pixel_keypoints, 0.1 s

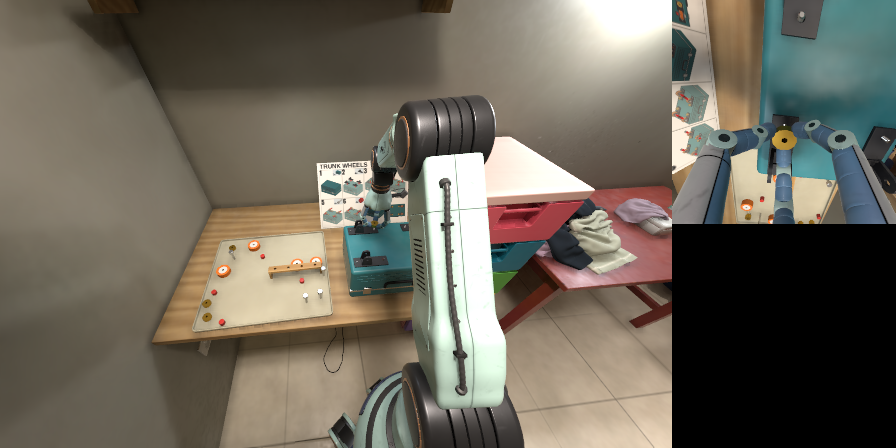R 141 -4 815, 0 72 69, -29 66 -69, 22, tips 0 -19 146, 16 9 146, -17 9 146. Base. Camera 757, 0 -72 -69

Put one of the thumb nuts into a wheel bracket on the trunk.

R542459505537494498536502511t500507497i488494494m511496495
